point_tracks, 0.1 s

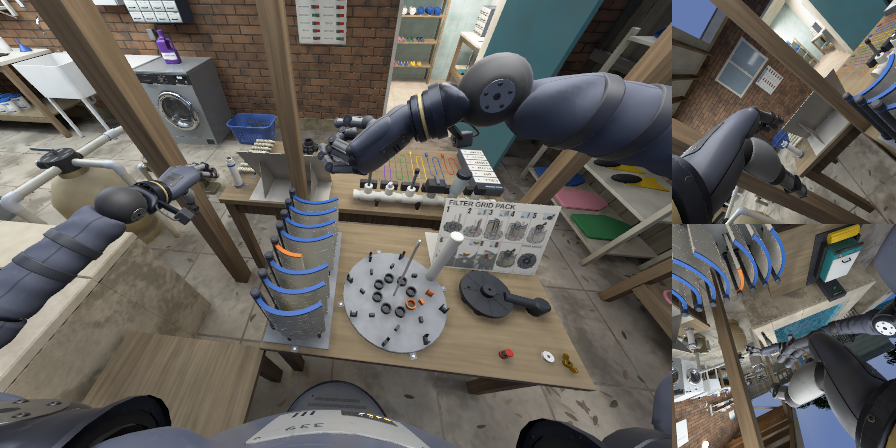R -3 -148 385, -73 -46 51, -45 88 16, 34, tips 15 22 124, 24 71 125, 6 71 125, -10 41 66, -21 39 60. L -374 -90 640, -7 19 98, -32 93 -20, 96, tips 15 12 123, 21 -106 124, 4 -106 125, -13 -107 122, -28 -104 102. Base. Head 3 49. Camera 1578, 0 -65 -76
0: (393.2, 159.1, 0.324)
1: (340.5, 122.0, 0.381)
2: (326.4, 151.3, 0.389)
3: (0.015, 0.022, 0.124)
4: (0.024, 0.071, 0.125)
5: (0.006, 0.071, 0.125)
6: (-0.010, 0.041, 0.066)
7: (-0.021, 0.039, 0.060)
10: (178.0, 174.4, 0.522)
11: (195.1, 209.9, 0.628)
12: (212.8, 173.4, 0.651)
13: (0.015, 0.012, 0.123)
14: (0.021, -0.106, 0.124)
15: (0.004, -0.106, 0.125)
16: (-0.013, -0.107, 0.122)
17: (-0.028, -0.104, 0.102)
base: (0.000, 0.000, 0.000)
head: (0.046, 0.858)

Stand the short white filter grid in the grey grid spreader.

0: (386.1, 161.4, 0.324)
1: (337.2, 126.2, 0.388)
2: (320.5, 152.6, 0.389)
6: (-0.010, 0.040, 0.066)
7: (-0.021, 0.040, 0.060)
10: (178.1, 174.3, 0.522)
11: (195.2, 209.9, 0.628)
12: (212.9, 173.4, 0.651)
